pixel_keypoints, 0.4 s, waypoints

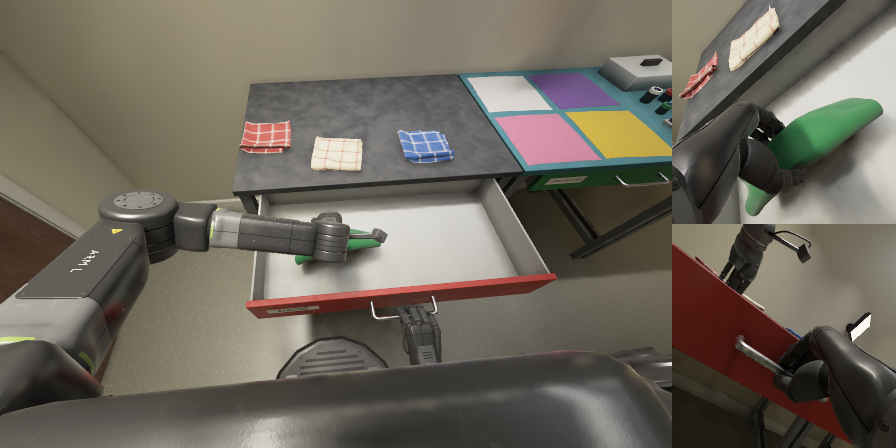R 168 229 636, -6 -29 95, -6 -95 -29, 0, tips 15 40 123, 21 52 125, 3 51 125, -12 57 120, -28 55 108. L -5 46 698, 0 53 85, 8 85 -53, 46, tips 17 -12 125, 20 -74 126, 4 -72 126, -12 -70 122, -28 -65 110. Base. Head -5 56. Camera 1412, 0 -55 -84

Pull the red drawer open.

R584689496565640497565630497t504531484i499489496m501498499r500496498l500497499 L496480548497527547496504535t502455486i500526492m501515495r500506498l500500500 B500500500 E501500
